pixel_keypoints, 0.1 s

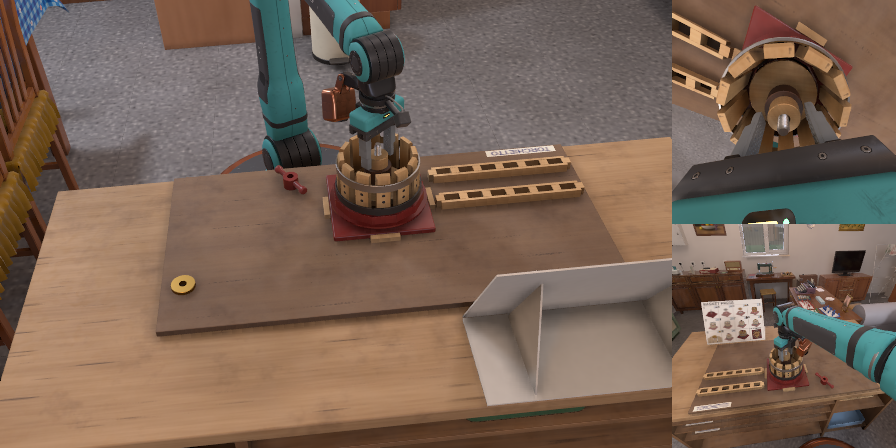R 84 -139 1516, 4 75 66, -71 49 -51, 56. Camera 1049, -4 -75 -66

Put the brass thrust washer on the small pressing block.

R540302486
